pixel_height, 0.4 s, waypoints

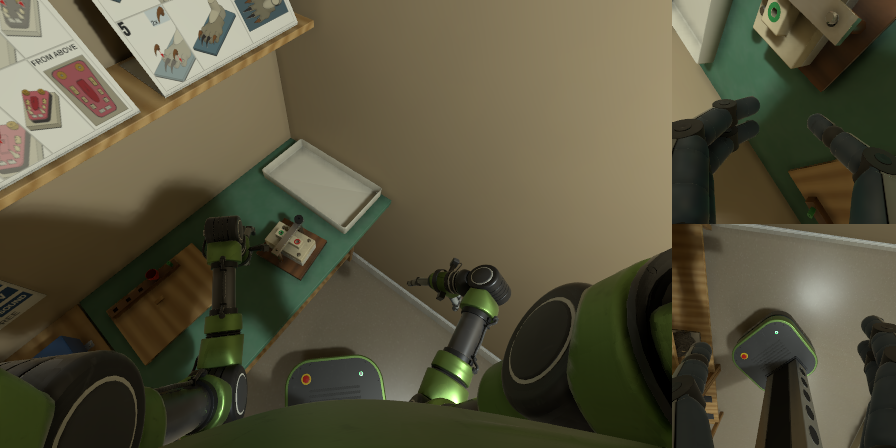R 304 863 255, 3 100 6, 89 0 -46, 126, tips 0 -75 146, 12 74 147, -12 74 147. L -280 811 407, -5 79 61, -1 61 -79, 42, tips 0 29 146, 12 -29 147, -12 -29 147. Base. Camera 970, 0 86 51, 100 0 0

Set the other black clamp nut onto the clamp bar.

L237251148505431468501t500500500i500500500m500500500 B500500500
